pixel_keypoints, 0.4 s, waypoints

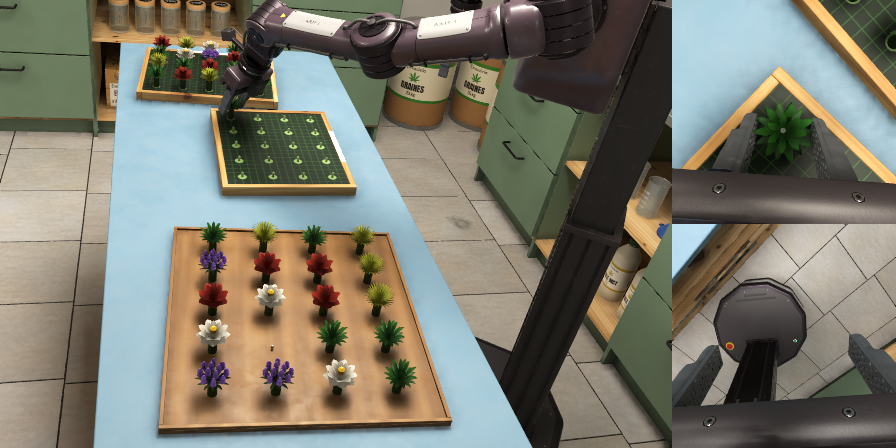R 268 -373 1595, -14 81 57, 42 -48 77, 110. L -242 -277 1593, -45 54 71, 62 -38 69, 45. Base. Camera 780, 14 -81 -57

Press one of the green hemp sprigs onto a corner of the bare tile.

R626185500 L415264498408312501384325496 B500500500
